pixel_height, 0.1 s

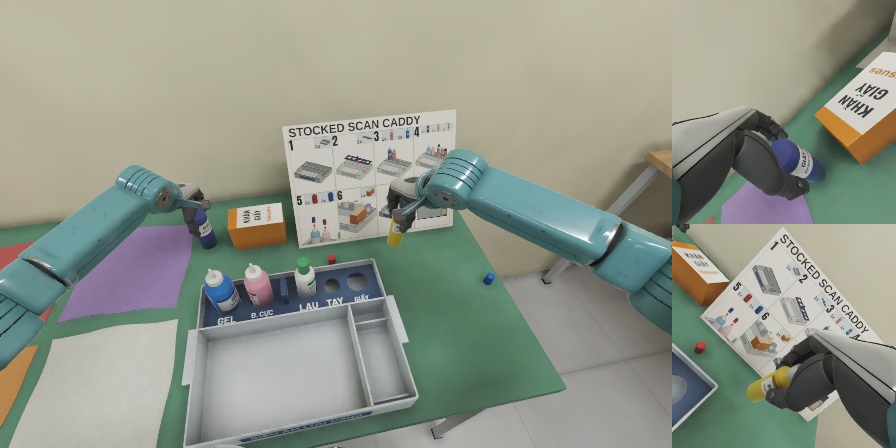R 135 492 444, 0 100 1, -26 -1 96, 26, tips 15 25 125, 21 66 125, 4 65 126. L -332 557 501, -1 100 0, 17 0 -98, 66, tips 15 -6 124, 21 -88 125, 4 -88 125. Base. Head 0 49. Camera 646, 0 75 66, 100 0 0

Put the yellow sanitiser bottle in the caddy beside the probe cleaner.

R390218170500500500485t500514497i500493498m500493498 L198219089500500500501t500500500i500501500m500500500 E499500
